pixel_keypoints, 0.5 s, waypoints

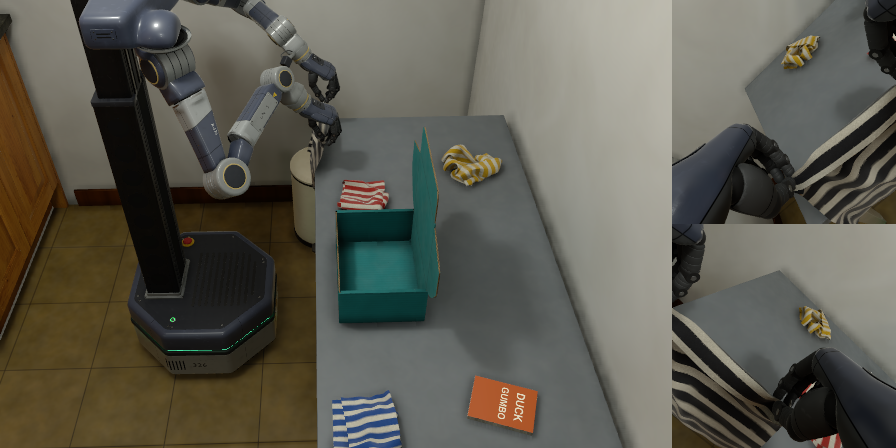R -33 -243 1906, 4 72 69, 99 -14 9, 0, tips 16 44 122, 21 58 124, 4 58 124, -13 54 122, -27 57 109. L -37 -378 2046, 3 73 69, -99 -5 11, 0, tips 16 -43 121, 21 -57 124, 4 -58 124, -12 -55 122, -28 -57 109. Base. Camera 2044, 0 -72 -69

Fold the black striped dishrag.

R502319504500374504507372504t501506498i499495499m500499500l500501500 L500262504499314504505314504t500495498i500504499m500500500l500500500 B500500500
